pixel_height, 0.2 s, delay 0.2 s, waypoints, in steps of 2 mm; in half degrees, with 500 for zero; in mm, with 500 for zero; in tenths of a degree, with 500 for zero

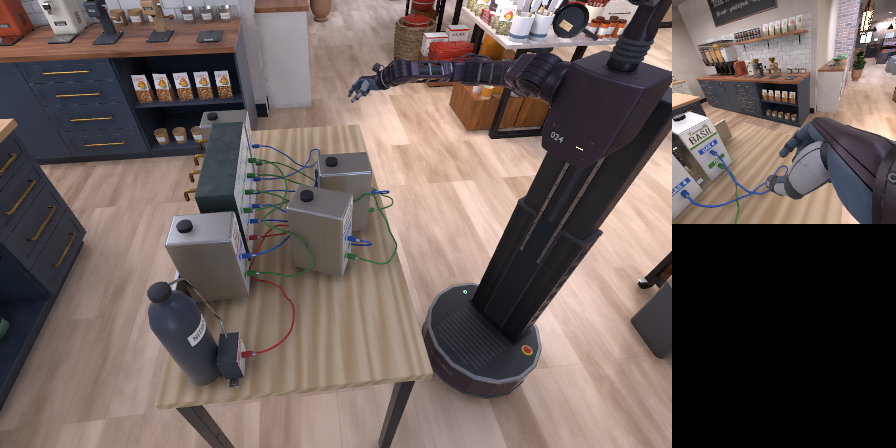R 56 620 1256, -69 69 -20, -28 0 96, 16, tips 13 20 105, 13 59 105, 5 36 62, -8 34 55, -18 33 50. Base. Camera 1830, 0 71 70, 100 0 0

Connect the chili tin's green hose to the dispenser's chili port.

R351096605500500500501t500499500i500500500m500500500r500501500l501500500 B428514497
